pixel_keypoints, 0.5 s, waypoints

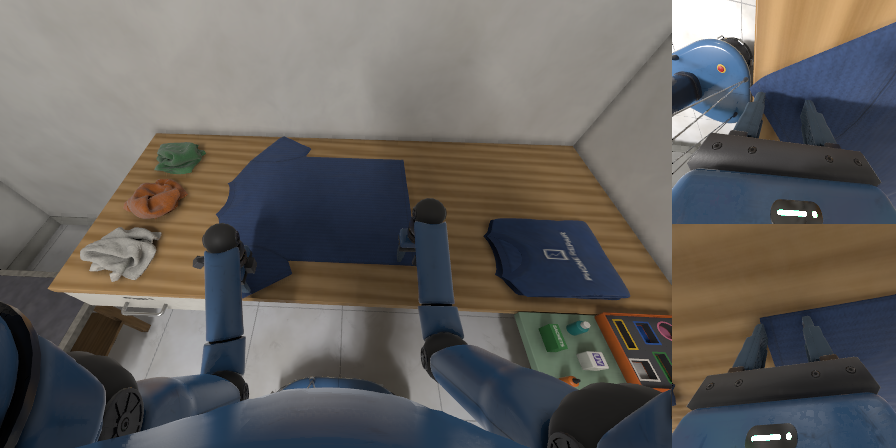R 229 103 848, 0 58 81, -100 -3 3, 50. L -263 164 805, 0 58 82, 5 -81 58, 51. Base. Head 3 54. Camera 1579, 0 -58 -81

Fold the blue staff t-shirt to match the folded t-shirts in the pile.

R580521513 L400556514 B500500500 E500500
